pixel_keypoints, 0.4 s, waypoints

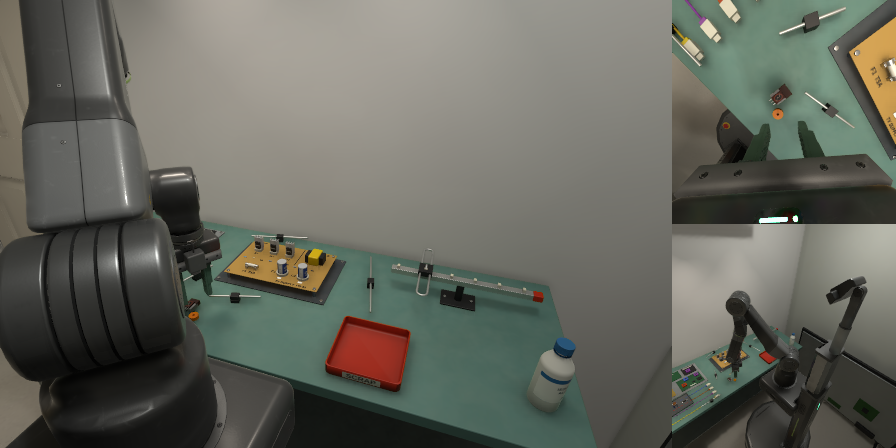R -281 138 754, -3 88 47, 77 -28 58, 39. Base. Camera 549, 3 -88 -47

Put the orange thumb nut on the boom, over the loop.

R345548519340631517369613518 B500500500
